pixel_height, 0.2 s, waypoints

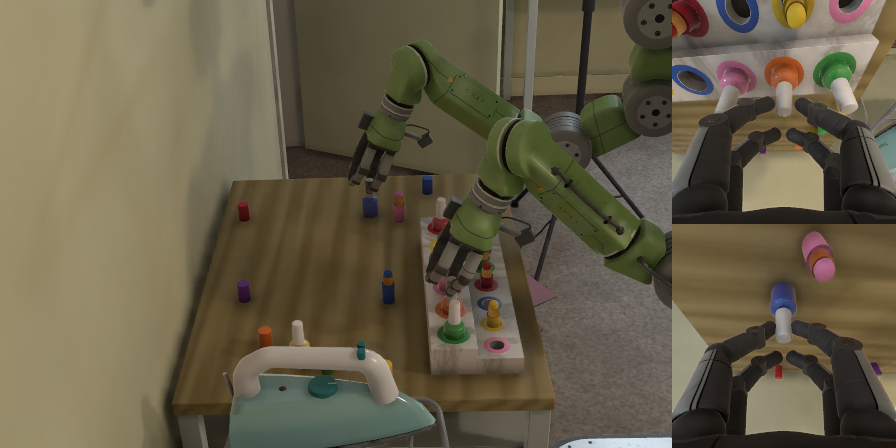R 3 868 1596, -43 90 -2, 5 0 -100, 12, tips 18 -14 147, 18 14 147, -18 10 145, -18 -10 145. L 120 835 1209, -42 90 6, -14 0 -99, 20, tips 18 18 146, 18 -18 146, -18 -10 143, -18 10 143. Base. Camera 946, -3 52 86, 100 5 0

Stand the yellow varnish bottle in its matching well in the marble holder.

R361180078500500500488t500517492i500475487m500481489r500519489 L436265133500500500508t500503500i500495501m500489503r500511503 B500500500
